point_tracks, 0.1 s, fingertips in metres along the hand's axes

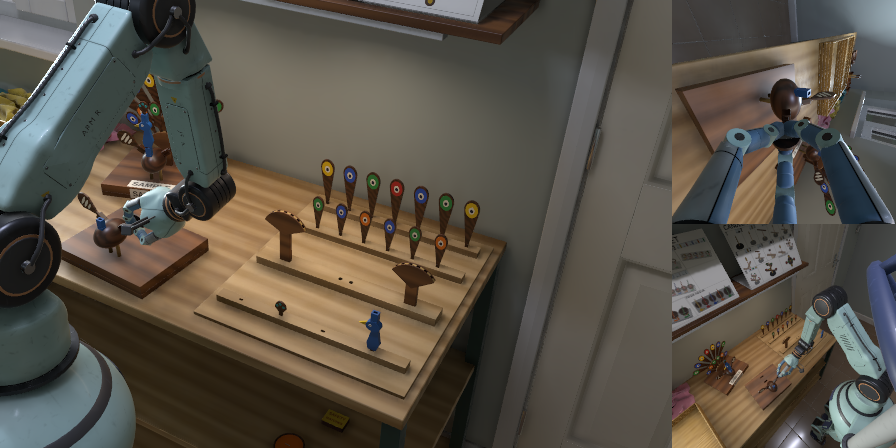R -388 0 1390, -68 21 71, -6 -97 23, 2, tips 0 -7 146, 7 3 146, -10 7 148. Base. Camera 919, 3 -83 -56
0: (166.9, 208.9, 1.305)
1: (135.3, 228.2, 1.388)
2: (135.3, 217.4, 1.393)
3 thumb: (0.000, -0.007, 0.146)
4 index: (0.007, 0.003, 0.146)
5 middle: (-0.010, 0.007, 0.148)
base: (0.000, 0.000, 0.000)

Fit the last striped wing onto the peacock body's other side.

0: (167.0, 209.5, 1.304)
1: (135.4, 230.5, 1.385)
2: (135.4, 216.2, 1.392)
3 thumb: (0.000, -0.012, 0.145)
4 index: (0.011, 0.005, 0.145)
5 middle: (-0.014, 0.009, 0.147)
